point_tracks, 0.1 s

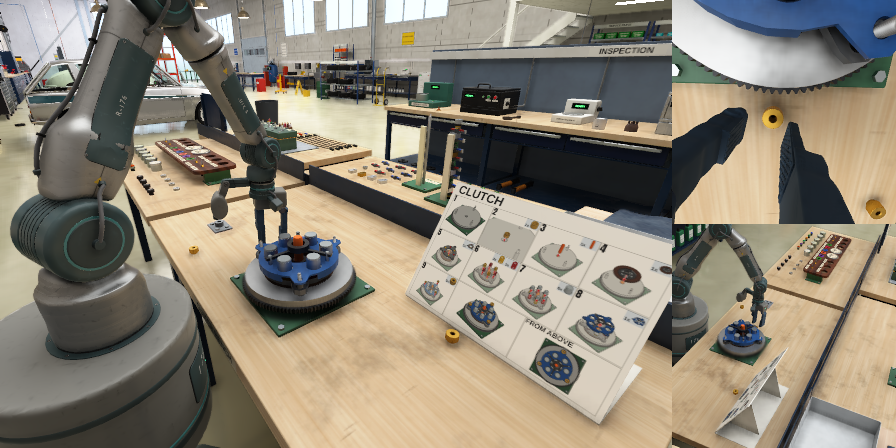R -195 48 960, -4 92 40, -93 12 -35, 39. Base. Camera 494, -1 -91 -42
0: (262.1, 199.4, 0.912)
1: (274.8, 239.0, 0.970)
2: (253.3, 241.9, 0.950)
base: (0.000, 0.000, 0.000)

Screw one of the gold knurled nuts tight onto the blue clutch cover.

0: (262.9, 207.7, 0.922)
1: (275.4, 246.4, 0.980)
2: (254.2, 249.4, 0.959)
